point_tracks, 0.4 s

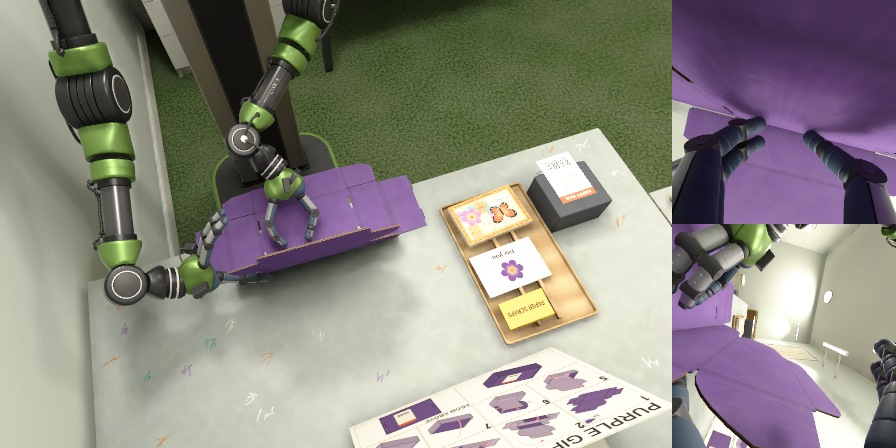R -165 42 928, 86 -50 1, -34 -59 -73, 126, tips 0 -104 126, 12 94 134, -12 94 134. L -91 29 1075, 19 98 11, 95 -21 21, 41, tips 0 30 145, 12 -28 147, -12 -28 147. Base. Camera 974, -8 -47 -88
0: (195.1, 276.2, 0.926)
1: (266.0, 264.9, 0.981)
2: (230.4, 222.2, 0.874)
3: (0.000, -0.104, 0.126)
4: (0.012, 0.094, 0.134)
5: (-0.012, 0.094, 0.134)
10: (283.1, 182.8, 1.062)
11: (307.2, 233.0, 1.081)
12: (280.7, 238.8, 1.068)
13: (0.000, 0.030, 0.145)
14: (0.012, -0.028, 0.147)
15: (-0.012, -0.028, 0.147)
base: (0.000, 0.000, 0.000)

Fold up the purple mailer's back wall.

0: (179.0, 272.1, 0.964)
1: (244.2, 289.4, 1.026)
2: (234.5, 233.0, 0.945)
3: (0.000, -0.103, 0.127)
4: (0.012, 0.076, 0.146)
5: (-0.012, 0.076, 0.146)
10: (284.5, 183.8, 1.066)
11: (309.0, 233.6, 1.088)
12: (280.6, 239.7, 1.073)
13: (0.000, 0.034, 0.147)
